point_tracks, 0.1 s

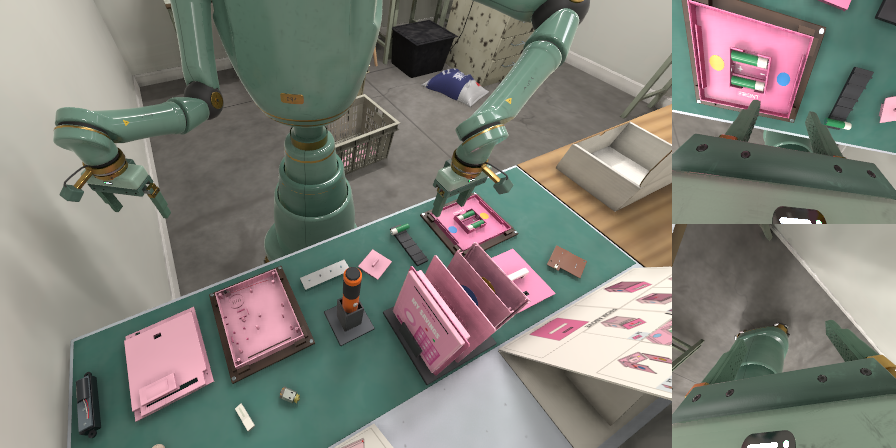R -450 -35 717, -1 62 79, -99 -12 9, 110. L 274 -44 751, 0 62 79, -89 35 -28, 64. Camera 637, 1 -62 -79
0: (110.5, 168.6, 0.622)
1: (166.2, 211.3, 0.711)
2: (113.5, 204.5, 0.722)
10: (464.8, 167.2, 0.657)
11: (434.3, 210.8, 0.740)
12: (462.0, 199.1, 0.763)

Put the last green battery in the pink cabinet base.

0: (110.4, 168.7, 0.622)
1: (166.2, 211.4, 0.711)
2: (113.5, 204.6, 0.722)
10: (441.0, 170.8, 0.649)
11: (412.9, 214.5, 0.731)
12: (441.6, 202.5, 0.755)
